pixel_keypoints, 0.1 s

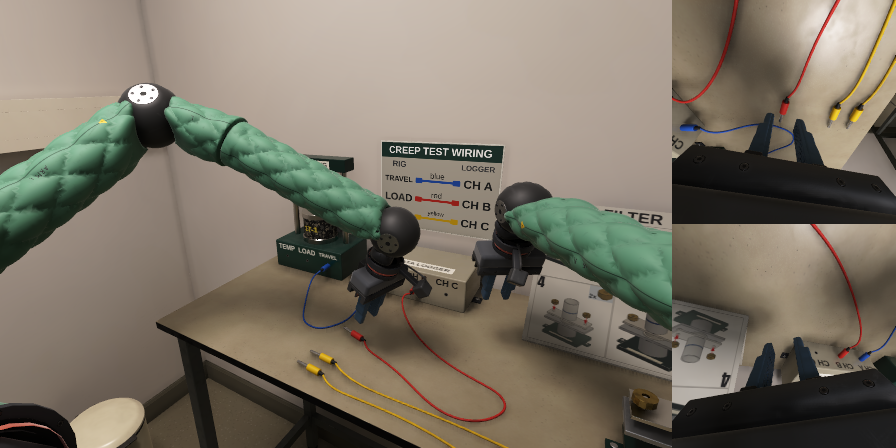R 317 135 757, 4 77 64, -100 2 5, 28. L 64 182 783, -19 81 56, -76 24 -60, 29. Base. Camera 1388, -4 -94 -33

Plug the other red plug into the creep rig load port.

R673534500 L543569506 B500500500
